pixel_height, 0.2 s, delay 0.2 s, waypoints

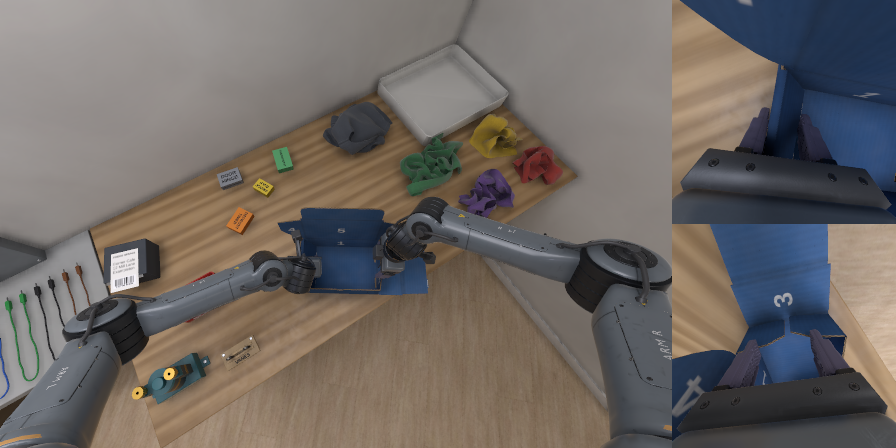R 129 818 204, -14 99 2, -3 1 -100, 70. L -86 864 219, 0 91 41, 100 1 -2, 41. Base. Head 0 69. Camera 900, 0 93 36, 100 0 0

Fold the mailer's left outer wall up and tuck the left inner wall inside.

R380264070498500499501 L302260031500497507478 B500500501
